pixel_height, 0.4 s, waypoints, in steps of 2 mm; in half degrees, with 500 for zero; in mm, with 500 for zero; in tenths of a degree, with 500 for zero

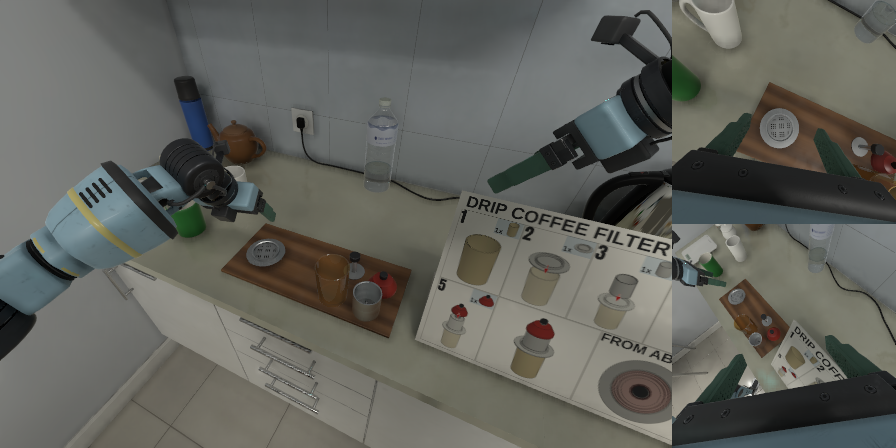R 251 202 349, -37 80 48, 80 1 60, 110. L -188 411 512, 15 84 52, 97 -4 -22, 88. Base. Camera 1440, 0 65 76, 100 0 0

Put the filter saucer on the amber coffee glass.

R524167619 L262233478498494505500
